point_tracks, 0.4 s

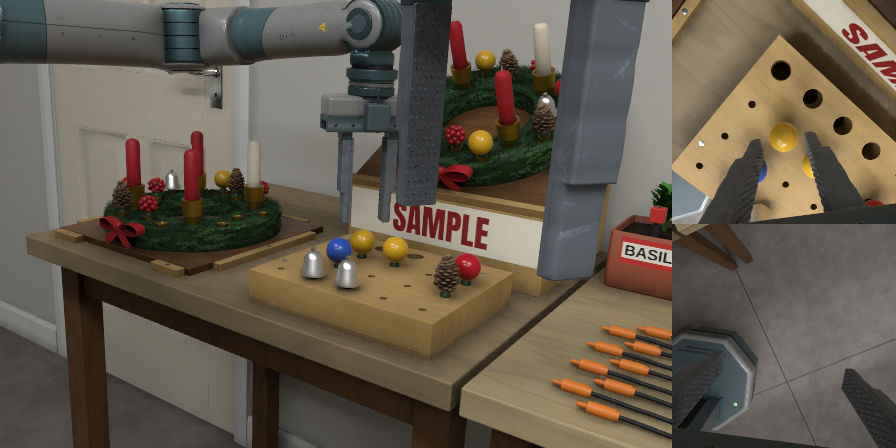R 77 -6 372, -4 96 27, 38 26 -89, 128. L 41 -16 992, -4 96 27, 97 -3 24, 46. Base. Camera 358, 4 -96 -26
0: (502.7, -25.3, 0.341)
1: (412.5, 182.8, 0.438)
2: (573.5, 253.4, 0.307)
10: (368.0, 127.9, 0.960)
11: (385.7, 211.5, 1.000)
12: (341.2, 212.5, 0.984)
base: (0.000, 0.000, 0.000)

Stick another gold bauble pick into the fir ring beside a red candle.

0: (502.9, -25.1, 0.341)
1: (412.8, 183.1, 0.438)
2: (573.9, 253.6, 0.307)
10: (366.9, 134.6, 0.962)
11: (384.5, 217.8, 1.002)
12: (340.1, 218.9, 0.986)
